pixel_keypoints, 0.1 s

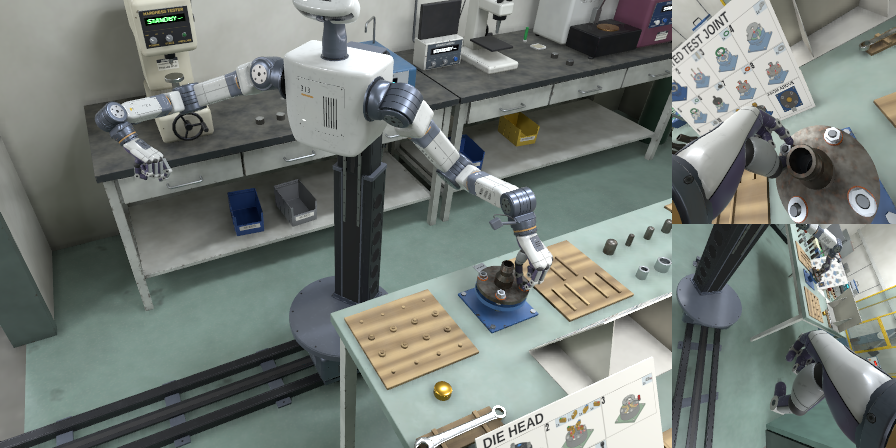R -563 -130 1624, -4 92 40, 98 11 -14, 22, tips 16 21 107, 17 72 108, 7 44 74, -10 40 66, -22 39 60. L 508 160 1421, -10 83 55, -57 -50 65, 1, tips 15 -34 123, 24 -57 124, 7 -44 72, -10 -40 64, -21 -39 58. Base. Camera 1906, -1 -79 -61

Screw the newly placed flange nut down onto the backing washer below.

R314379500310435500325437499t500500501i500501500m500500500r500500500l500500500 L701534499685584498689588501t506459477i500535477m500500497r500500497l501499497 B500500500
